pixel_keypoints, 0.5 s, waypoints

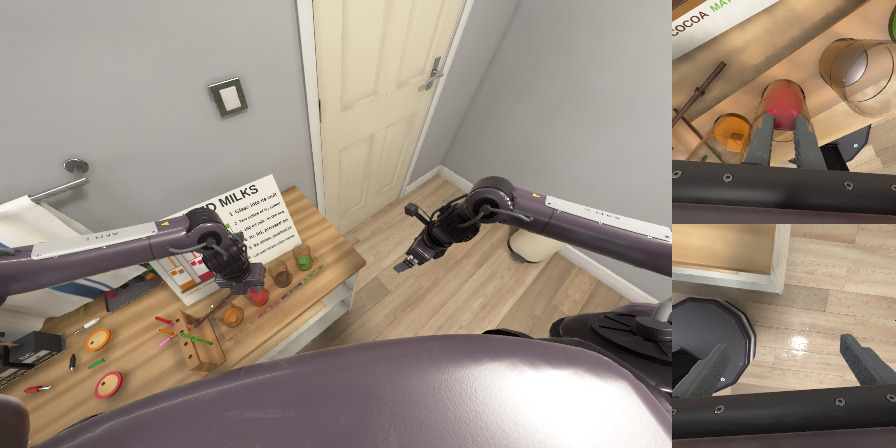R 211 86 649, -20 42 89, 64 -63 44, 110. L -243 187 653, -1 58 81, 100 -5 4, 19. Base. Camera 746, 0 -58 -82

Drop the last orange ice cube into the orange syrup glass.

R595520500 L402569500425594501407595500 B500500500
